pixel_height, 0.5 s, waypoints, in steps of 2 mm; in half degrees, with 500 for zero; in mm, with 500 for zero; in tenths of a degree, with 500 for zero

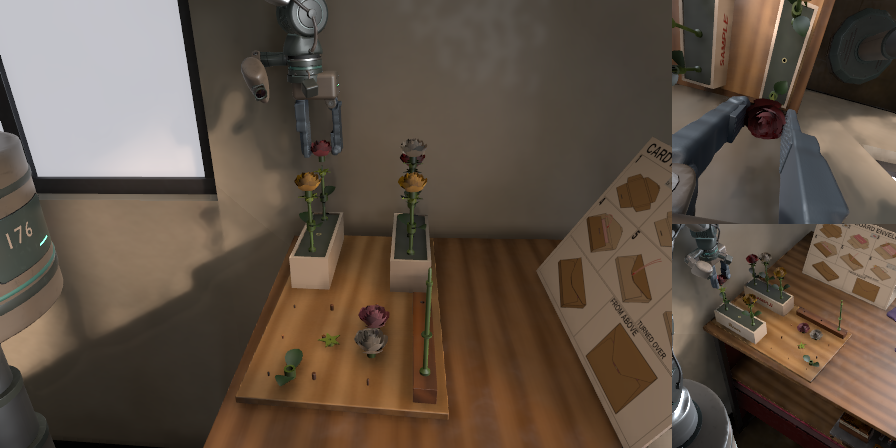R -60 260 930, 0 100 0, -99 0 14, 43. Base. Camera 1302, -2 41 91, 100 4 0

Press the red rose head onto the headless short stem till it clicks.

R309150521499500501490 B500500500
